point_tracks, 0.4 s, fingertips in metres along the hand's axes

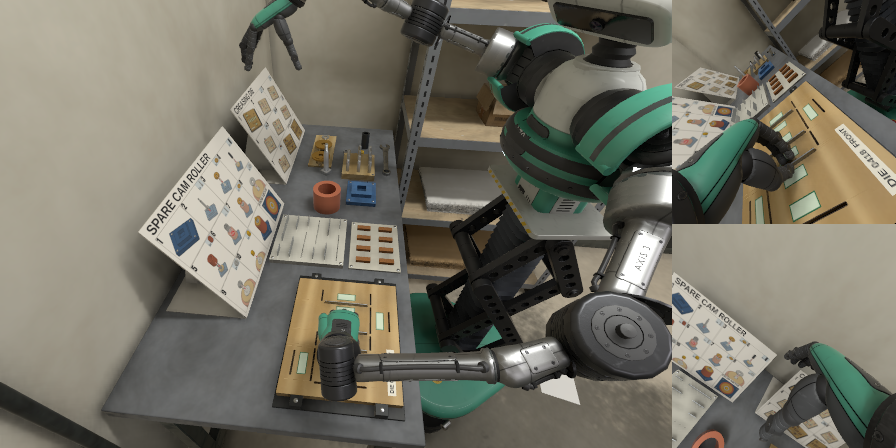R -148 -372 725, 0 74 67, -100 0 1, 96, tips 15 -12 123, 21 106 124, 4 106 125, -13 107 122, -28 104 102. L 18 250 639, -5 66 75, -11 74 -66, 3, tips 15 -36 124, 24 -55 125, 6 -54 125, -10 -43 56, -22 -42 51. Base. Camera 657, 3 -73 -68
0: (263.7, 1.3, 0.644)
1: (296.5, 63.9, 0.725)
2: (247.0, 63.9, 0.725)
3 thumb: (0.015, -0.012, 0.123)
4 index: (0.021, 0.106, 0.124)
5 middle: (0.004, 0.106, 0.125)
6 ring: (-0.013, 0.107, 0.122)
7 little: (-0.028, 0.104, 0.102)
10: (348.7, 319.2, 0.549)
11: (343.2, 349.7, 0.631)
12: (344.2, 338.5, 0.646)
13 thumb: (0.015, -0.036, 0.124)
14 index: (0.024, -0.055, 0.125)
15 middle: (0.006, -0.054, 0.125)
16 ring: (-0.010, -0.043, 0.056)
17 little: (-0.022, -0.042, 0.051)
base: (0.000, 0.000, 0.000)

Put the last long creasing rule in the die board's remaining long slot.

0: (263.7, 1.3, 0.645)
1: (296.5, 63.9, 0.725)
2: (247.0, 63.9, 0.726)
10: (346.3, 299.9, 0.543)
11: (341.2, 335.6, 0.622)
12: (342.1, 321.1, 0.643)
13 thumb: (0.015, -0.034, 0.124)
14 index: (0.024, -0.060, 0.125)
15 middle: (0.006, -0.060, 0.125)
16 ring: (-0.010, -0.040, 0.062)
17 little: (-0.022, -0.039, 0.055)
